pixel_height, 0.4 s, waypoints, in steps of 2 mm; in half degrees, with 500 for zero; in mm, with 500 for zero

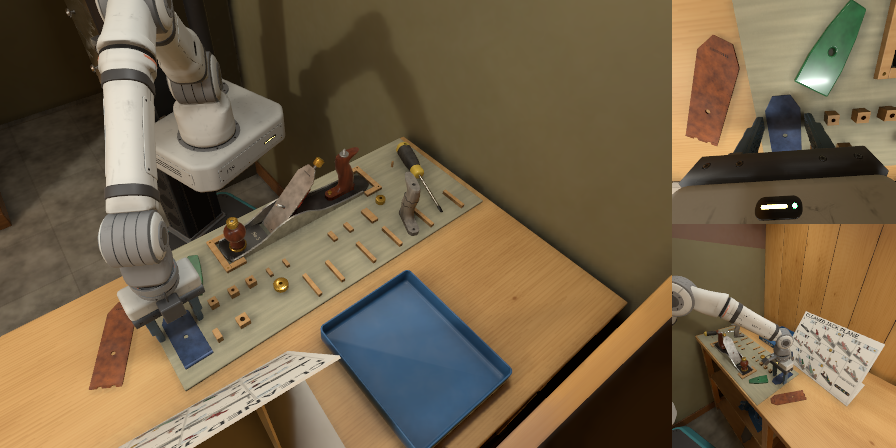R -259 672 364, 0 100 0, 80 0 60, 57. Camera 1510, 1 75 66, 100 -1 0

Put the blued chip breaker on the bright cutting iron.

R178322419500500500493
